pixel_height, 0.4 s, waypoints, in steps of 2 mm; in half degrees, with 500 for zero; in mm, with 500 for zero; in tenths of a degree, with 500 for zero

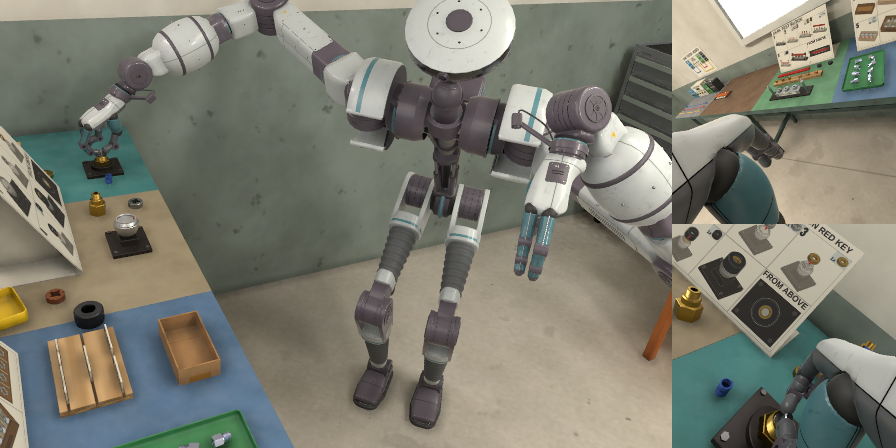R -609 825 1653, -8 100 -3, -75 -8 -66, 0, tips 24 42 133, 27 70 136, 9 56 79. L 396 594 949, 0 100 0, 34 0 94, 119, tips 21 14 152, 30 -130 154, 6 -130 154. Base. Camera 1675, 4 52 85, 100 -8 0

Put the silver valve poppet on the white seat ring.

R099150431500500500503t501498500i500503500m500499500 L528246540 B500500500
